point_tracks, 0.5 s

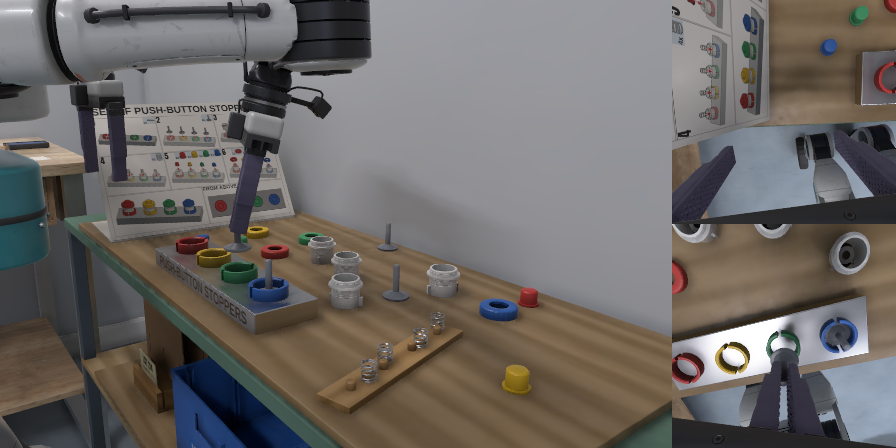R -144 0 883, -23 96 18, 23 23 -95, 8. L -438 -102 1127, 0 97 25, 67 19 -72, 128. Base. Camera 344, 0 -97 -25
0: (255.2, 143.7, 0.862)
1: (237.5, 220.6, 0.897)
2: (238.9, 225.0, 0.870)
10: (98.1, 104.7, 1.098)
11: (119.9, 174.0, 1.074)
12: (89.8, 164.7, 1.181)
base: (0.000, 0.000, 0.000)

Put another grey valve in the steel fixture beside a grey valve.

0: (254.9, 157.1, 0.869)
1: (237.8, 233.3, 0.901)
2: (238.9, 236.9, 0.881)
10: (98.0, 104.7, 1.098)
11: (119.9, 174.0, 1.074)
12: (89.7, 164.7, 1.180)
